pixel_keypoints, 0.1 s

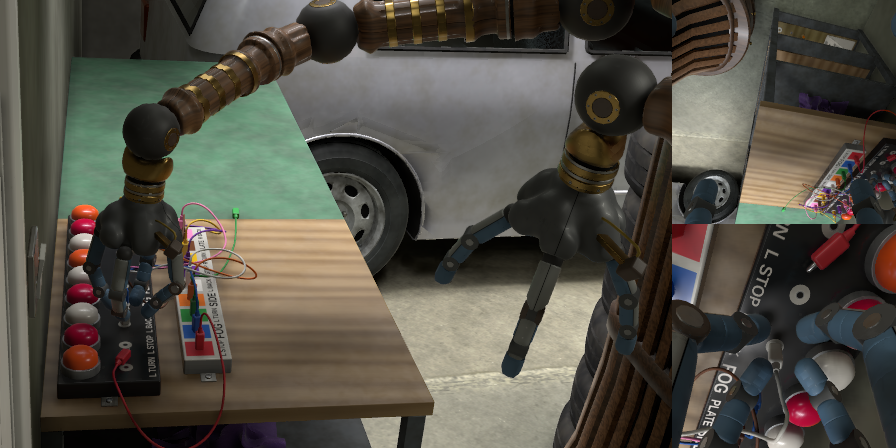R -319 124 1593, -18 91 37, -97 -23 8, 36, tips 0 -28 177, 27 0 177, 0 27 177, -27 0 177. L 231 95 1199, -18 80 58, -36 49 -79, 195, tips 0 110 179, 110 0 179, 0 -110 179, -110 0 179. Base. Camera 885, 10 -90 -42

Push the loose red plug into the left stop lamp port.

R307494495310609491280599487t500505498i492500497m500492497r508500497 L727498500675703500713549500 B500500500
